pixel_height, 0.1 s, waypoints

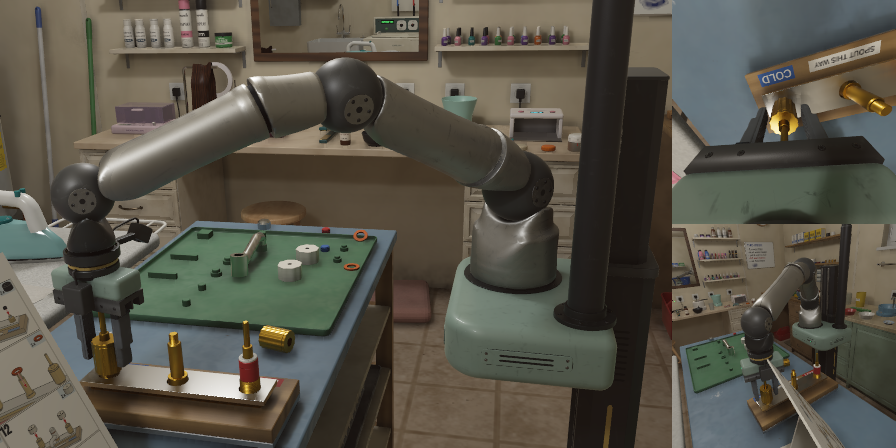R -322 459 852, 0 100 0, 91 0 -40, 48. Base. Camera 538, -1 32 95, 100 3 0

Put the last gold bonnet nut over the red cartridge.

R104338098499500500500 B500500500
